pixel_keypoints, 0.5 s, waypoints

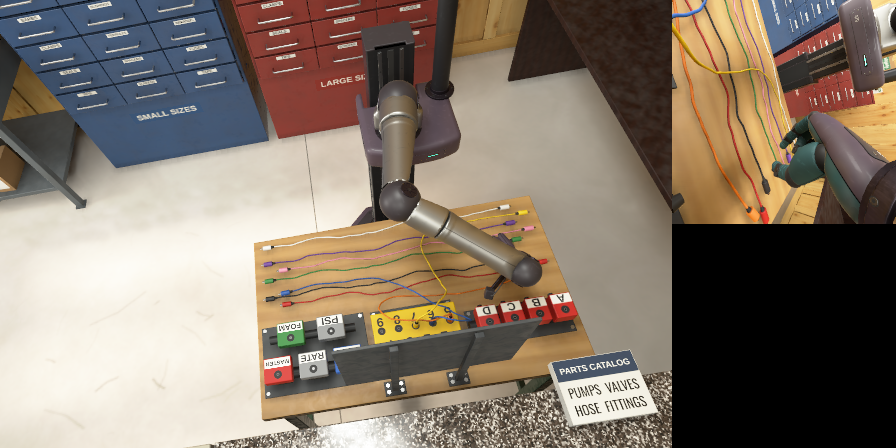R 471 97 1383, 43 22 87, -60 -65 46, 12, tips 15 28 124, 15 66 126, 6 44 74, -10 41 66, -21 39 59. Base. Camera 1408, -12 -50 -86

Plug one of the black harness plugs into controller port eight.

R664520561683545538679527542t500500500i500500500m500500500r500499500l501500499 B500500500
